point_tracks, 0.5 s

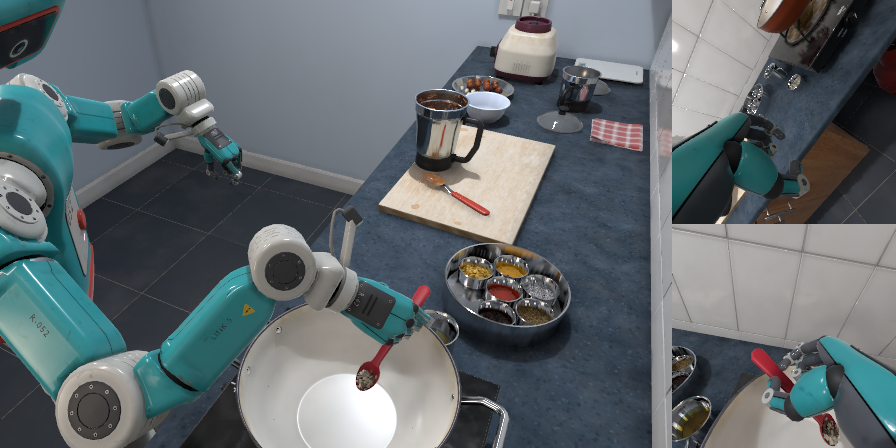R 82 95 545, 50 28 82, 73 37 -57, 4, tips 12 19 72, 12 38 73, 4 29 44, -7 28 39, -15 27 35. L -193 -73 884, 0 80 60, -85 -31 42, 16, tips 10 -13 72, 11 -48 73, 4 -29 49, -6 -27 43, -14 -26 39. Camera 655, 0 -80 -60
0: (360.9, 293.0, 0.446)
1: (402.8, 306.4, 0.552)
2: (421.3, 317.2, 0.538)
3: (0.012, 0.019, 0.072)
4: (0.012, 0.038, 0.073)
5: (0.004, 0.029, 0.044)
6: (-0.007, 0.028, 0.039)
7: (-0.015, 0.027, 0.035)
10: (214.2, 117.0, 0.813)
11: (216.0, 178.3, 0.892)
12: (231.8, 184.1, 0.877)
13: (0.010, -0.013, 0.072)
14: (0.011, -0.048, 0.073)
15: (0.004, -0.029, 0.049)
16: (-0.006, -0.027, 0.043)
17: (-0.014, -0.026, 0.039)

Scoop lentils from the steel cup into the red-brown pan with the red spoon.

0: (322.1, 356.0, 0.431)
1: (382.6, 317.3, 0.535)
2: (398.9, 325.6, 0.524)
3: (0.012, 0.027, 0.069)
4: (0.013, 0.032, 0.070)
5: (0.004, 0.029, 0.042)
6: (-0.007, 0.028, 0.038)
7: (-0.014, 0.027, 0.034)
10: (214.2, 117.0, 0.813)
11: (216.1, 178.3, 0.892)
12: (231.8, 184.0, 0.877)
13: (0.011, -0.013, 0.072)
